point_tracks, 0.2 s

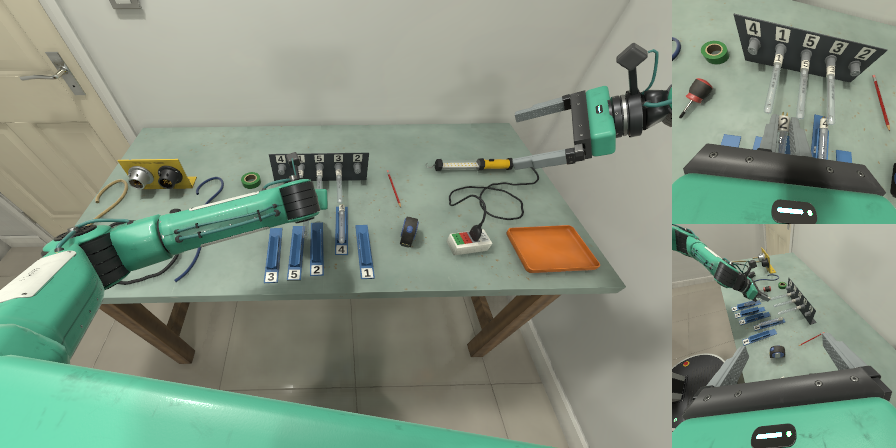R 340 -157 545, -76 7 65, 30 -85 44, 110. L -79 -66 801, -3 -9 100, 100 -3 3, 17. Camera 678, 0 -64 -77
0: (610.2, 117.3, 0.467)
1: (520.4, 164.2, 0.516)
2: (521.8, 112.8, 0.574)
10: (302.1, 199.1, 0.681)
11: (312.5, 198.4, 0.801)
12: (298.9, 198.8, 0.800)

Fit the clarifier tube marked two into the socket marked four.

0: (609.9, 117.2, 0.467)
1: (520.1, 164.2, 0.517)
2: (521.6, 112.7, 0.574)
10: (287.8, 187.2, 0.705)
11: (298.9, 188.3, 0.825)
12: (288.2, 188.6, 0.824)
